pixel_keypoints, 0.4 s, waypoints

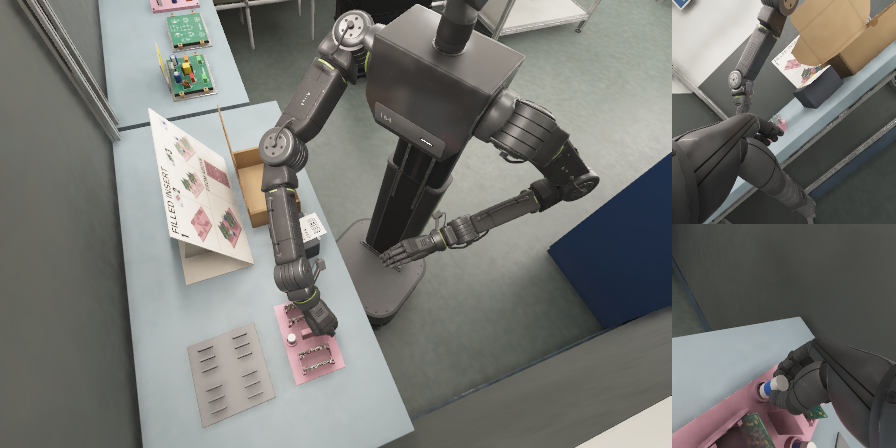R -30 257 916, -7 51 86, 69 64 -33, 11, tips 13 25 104, 20 50 105, 6 48 105, -9 36 47, -18 35 43. L 174 96 1044, -51 53 68, 81 2 59, 81, tips 13 10 103, 18 -89 104, 3 -90 105, -11 -90 102, -24 -88 86. Base. Camera 1839, 7 -50 -86

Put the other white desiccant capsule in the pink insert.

R488628505485645502490654506t500511497i499494498m500495498r500500500l501499500 L586516500570546500546548500 B500500500
